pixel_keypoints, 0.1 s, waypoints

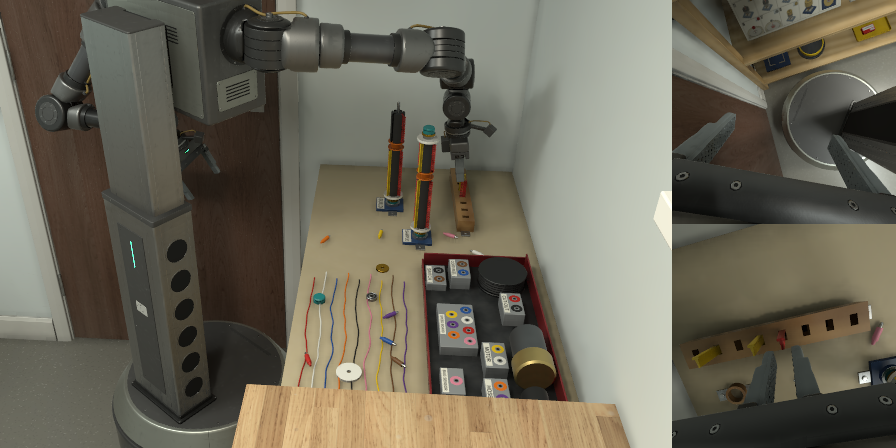R 334 -133 1996, 12 85 52, -7 53 -85, 20. L -375 -117 2074, 45 76 47, -51 65 -57, 110. Base. Camera 1814, 1 -85 -53

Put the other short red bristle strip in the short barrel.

R620370503621425503622435503 L343385500 B500500500
